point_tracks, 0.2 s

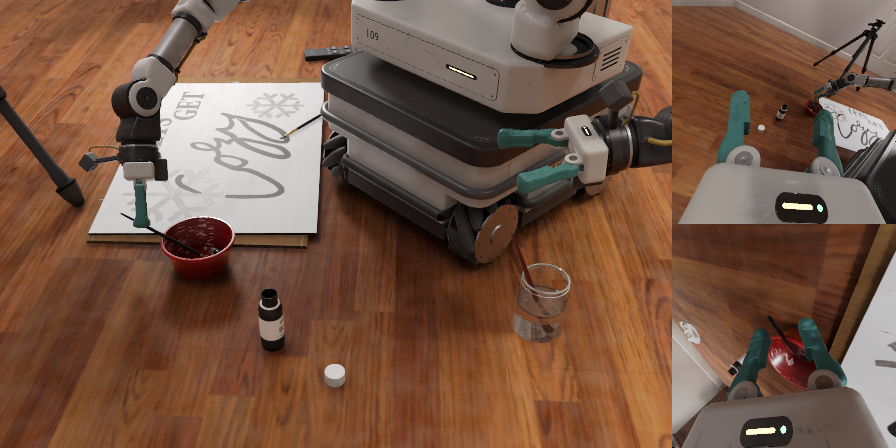R -319 -9 1230, 4 100 3, -20 -2 98, 32. L 208 -74 857, -99 16 3, -8 -65 76, 72. Camera 798, -1 -81 -59
0: (137.6, 144.6, 1.227)
1: (140.0, 217.8, 1.205)
2: (141.6, 217.5, 1.256)
10: (621.2, 141.8, 0.854)
11: (506.4, 136.1, 0.892)
12: (527.9, 182.8, 0.822)

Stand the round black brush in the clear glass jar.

0: (138.5, 149.8, 1.227)
1: (140.5, 223.1, 1.205)
2: (142.1, 222.6, 1.256)
10: (621.1, 141.9, 0.854)
11: (506.4, 136.2, 0.892)
12: (527.8, 182.8, 0.822)
